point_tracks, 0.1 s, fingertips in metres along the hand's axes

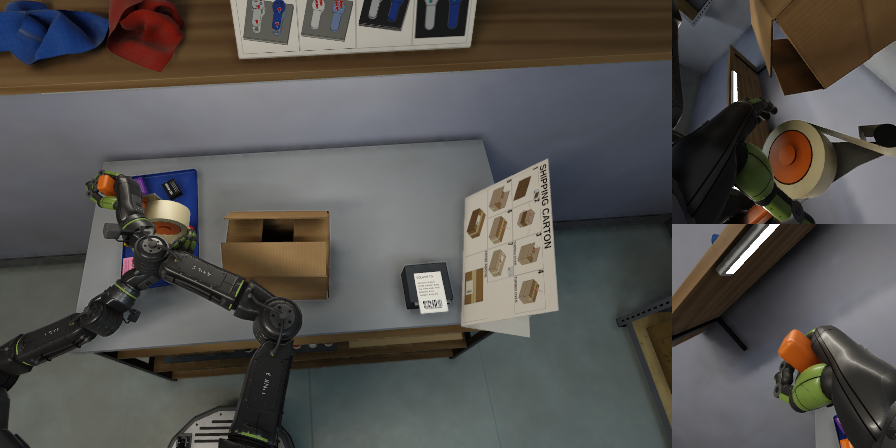R -532 -87 948, -94 -25 24, 30 -93 19, 0, tips 18 45 116, 20 38 95, 5 37 67, -11 32 63, -20 30 68. L -413 28 1044, -5 -91 42, -100 6 2, 96, tips 15 28 113, 21 -121 114, 4 -122 115, -13 -123 111, -29 -119 91. Base. Camera 1237, 1 -44 -90
0: (135.3, 195.9, 0.918)
1: (87.8, 187.3, 0.946)
2: (91.5, 178.8, 0.950)
3 thumb: (0.018, 0.045, 0.116)
4 index: (0.020, 0.038, 0.095)
5 middle: (0.005, 0.037, 0.067)
6 ring: (-0.011, 0.032, 0.063)
7 little: (-0.020, 0.030, 0.068)
10: (155.8, 283.0, 0.994)
11: (137.9, 236.1, 1.046)
12: (186.0, 233.0, 1.043)
13 thumb: (0.015, 0.028, 0.113)
14 index: (0.021, -0.121, 0.114)
15 middle: (0.004, -0.122, 0.115)
16 ring: (-0.013, -0.123, 0.111)
17 little: (-0.029, -0.119, 0.091)
base: (0.000, 0.000, 0.000)

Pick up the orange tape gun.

0: (134.9, 195.6, 0.916)
1: (87.7, 187.4, 0.945)
2: (91.4, 178.9, 0.949)
3 thumb: (0.022, 0.070, 0.101)
4 index: (0.018, 0.028, 0.090)
5 middle: (0.005, 0.039, 0.063)
6 ring: (-0.011, 0.034, 0.059)
7 little: (-0.018, 0.030, 0.069)
10: (158.2, 297.8, 0.991)
11: (139.4, 250.4, 1.042)
12: (187.7, 246.8, 1.041)
13 thumb: (0.015, 0.029, 0.114)
15 middle: (0.004, -0.123, 0.115)
16 ring: (-0.012, -0.122, 0.112)
